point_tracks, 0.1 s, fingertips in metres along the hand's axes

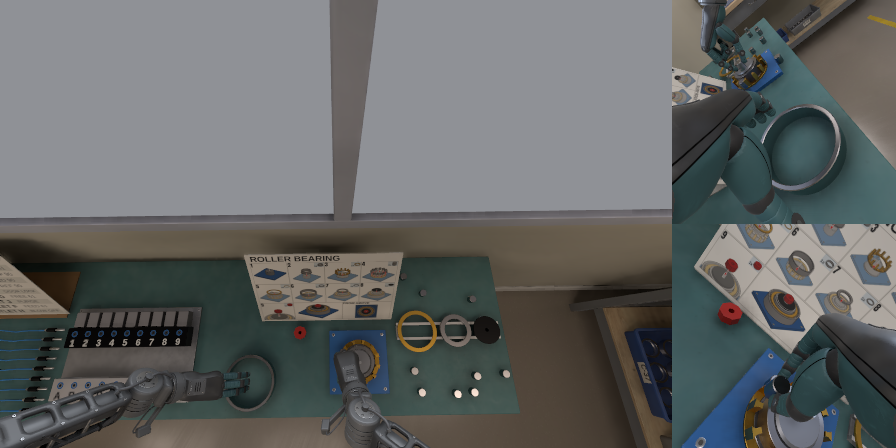R 18 402 854, -1 37 93, -21 -91 36, 8, tips 15 30 124, 16 61 125, 7 44 64, -10 42 56. L -321 446 827, 0 36 93, -100 1 -1, 96, tips 15 30 113, 21 -123 113, 4 -123 114, -13 -124 111. Base. Head 0 69. Camera 1030, 0 -36 -93
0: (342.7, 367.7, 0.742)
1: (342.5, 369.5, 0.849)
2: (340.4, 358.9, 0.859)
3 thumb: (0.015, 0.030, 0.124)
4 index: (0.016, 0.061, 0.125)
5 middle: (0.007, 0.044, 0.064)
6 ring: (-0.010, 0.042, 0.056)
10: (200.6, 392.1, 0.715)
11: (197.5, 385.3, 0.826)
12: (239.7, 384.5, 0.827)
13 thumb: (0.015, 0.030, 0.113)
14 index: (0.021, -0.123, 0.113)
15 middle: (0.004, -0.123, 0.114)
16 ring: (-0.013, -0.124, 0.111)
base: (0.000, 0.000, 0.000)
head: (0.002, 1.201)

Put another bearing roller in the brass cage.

0: (340.7, 365.9, 0.756)
1: (340.4, 366.4, 0.864)
2: (338.9, 359.0, 0.871)
3 thumb: (0.017, 0.046, 0.119)
4 index: (0.018, 0.045, 0.120)
5 middle: (0.007, 0.045, 0.063)
6 ring: (-0.010, 0.043, 0.055)
10: (200.8, 392.3, 0.715)
11: (197.8, 385.5, 0.827)
12: (240.0, 384.8, 0.827)
14 index: (0.021, -0.123, 0.112)
